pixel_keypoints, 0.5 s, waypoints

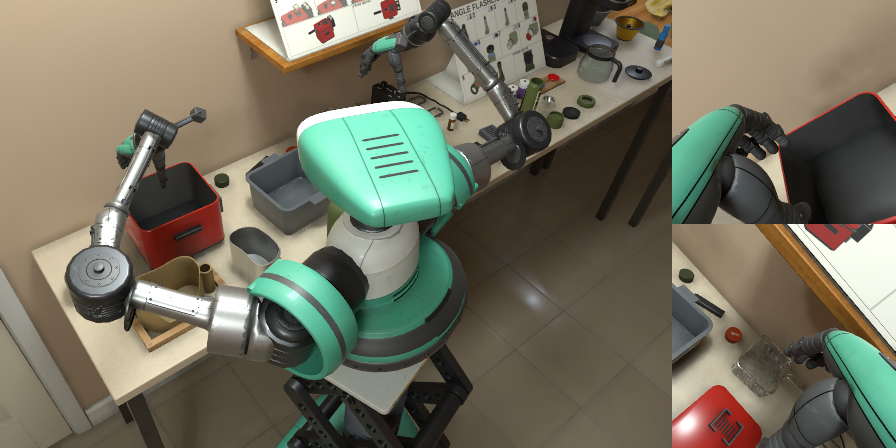R 115 -355 1467, -3 70 72, -81 -44 39, 96, tips 15 -12 123, 21 106 124, 4 106 125, -13 107 122, -28 104 102. L -401 -112 1300, -6 67 74, 67 58 -47, 61, tips 15 -8 124, 21 -85 126, 4 -85 125, -12 -85 122, -27 -92 108. Base. Camera 1985, 3 -70 -72

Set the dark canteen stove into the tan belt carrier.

R550217501 L273415512289484518281461510t500488500i500515500m500515500r500515500l500520501 B500500500
